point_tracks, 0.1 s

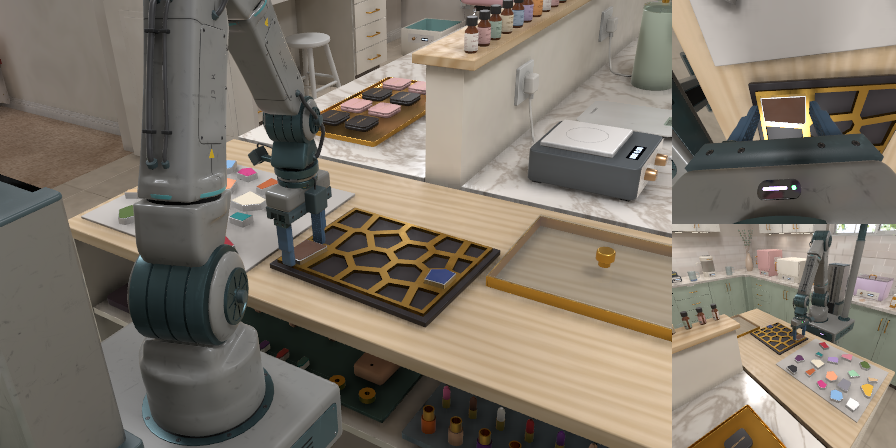R -53 38 1156, 6 88 47, 58 -41 70, 72. Camera 609, -5 -88 -47
0: (296.8, 179.9, 1.100)
1: (285.6, 258.2, 1.124)
2: (319.6, 234.0, 1.188)

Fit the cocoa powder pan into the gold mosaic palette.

0: (296.8, 179.9, 1.100)
1: (284.7, 258.8, 1.122)
2: (320.4, 233.3, 1.190)
